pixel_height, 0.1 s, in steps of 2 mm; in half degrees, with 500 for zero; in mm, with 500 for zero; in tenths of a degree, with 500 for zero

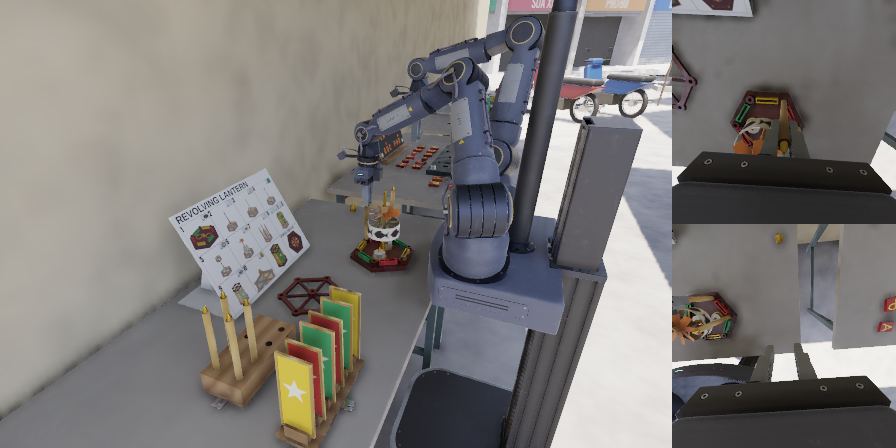R 274 312 1352, 0 100 0, 43 0 90, 28. L 91 471 1158, -1 100 0, 45 0 90, 13. Base. Camera 1460, -1 43 90, 100 2 0

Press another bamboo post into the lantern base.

R415136574 L366200494499500500511 B500500500
